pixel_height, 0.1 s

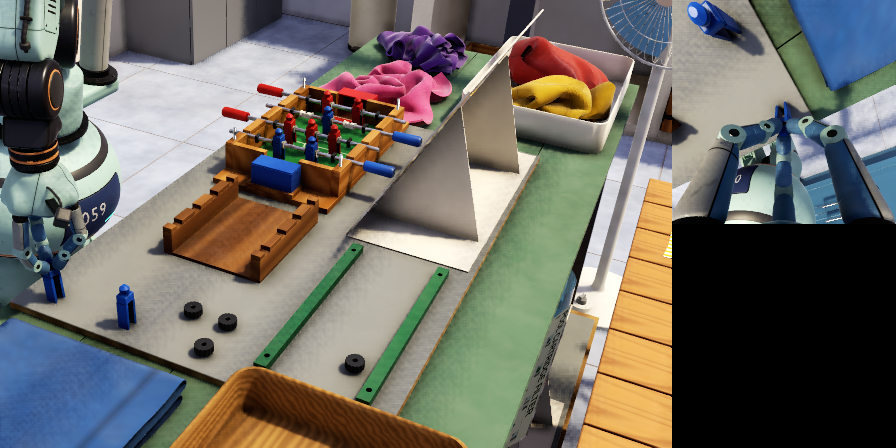R -351 649 935, 0 100 1, -100 0 -9, 8, tips 0 -11 146, 10 6 146, -12 7 146. Base. Camera 726, 3 52 85, 100 -6 0

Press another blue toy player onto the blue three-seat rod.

R047248095500499500492t500512494i485491491m517491490 B500500500
